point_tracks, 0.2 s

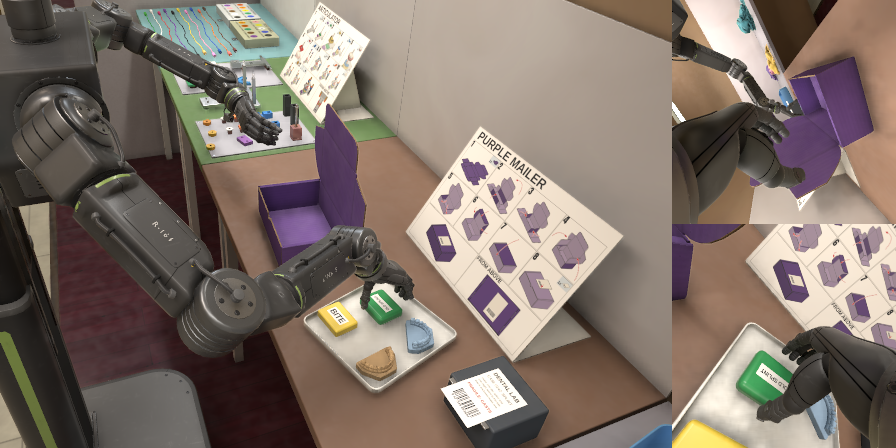R 92 145 1106, -6 80 59, 85 -28 46, 71, tips 12 -3 104, 18 81 105, 3 81 105, -10 82 103, -24 81 89. L -149 -216 1352, 91 40 13, 14 -58 80, 44, tips 13 -11 105, 18 -67 105, 3 -68 106, -11 -69 103, -23 -69 92. Base. Camera 807, 6 -80 -59
0: (388.4, 249.1, 1.035)
1: (362.5, 303.7, 1.085)
2: (399.5, 288.3, 1.127)
3: (0.012, -0.003, 0.104)
4: (0.018, 0.081, 0.105)
5: (0.003, 0.081, 0.105)
6: (-0.010, 0.082, 0.103)
7: (-0.024, 0.081, 0.089)
10: (227.8, 112.8, 1.336)
11: (276.8, 128.2, 1.377)
12: (270.8, 140.0, 1.326)
13: (0.013, -0.011, 0.105)
14: (0.018, -0.067, 0.105)
15: (0.003, -0.068, 0.106)
16: (-0.011, -0.069, 0.103)
17: (-0.023, -0.069, 0.092)
base: (0.000, 0.000, 0.000)

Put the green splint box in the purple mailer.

0: (386.7, 257.0, 1.047)
1: (361.4, 310.6, 1.098)
2: (398.0, 295.1, 1.139)
10: (227.8, 112.9, 1.336)
11: (276.8, 128.1, 1.378)
12: (270.8, 140.0, 1.326)
15: (0.003, -0.067, 0.106)
16: (-0.011, -0.069, 0.102)
